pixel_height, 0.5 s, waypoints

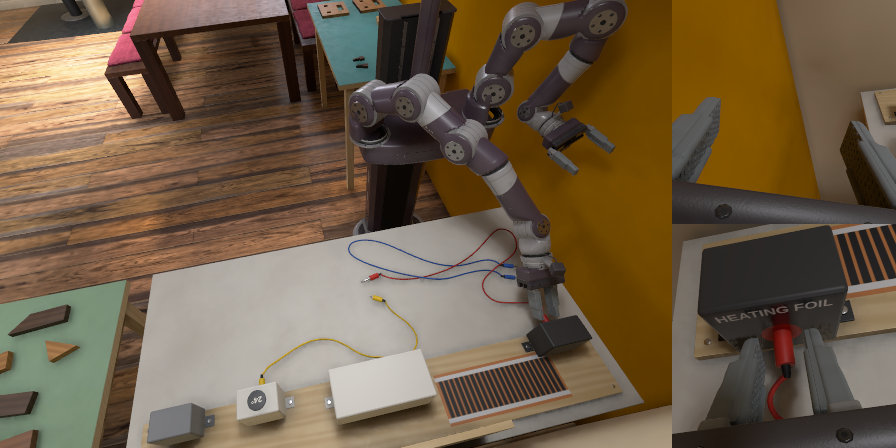R 496 830 330, 16 64 -75, -98 0 -21, 32. L 664 638 685, 41 7 -91, -84 40 -35, 94. Base. Camera 897, -4 79 61, 100 5 0

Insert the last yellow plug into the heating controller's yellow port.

R517300096499544501509 L590157260 B500500500
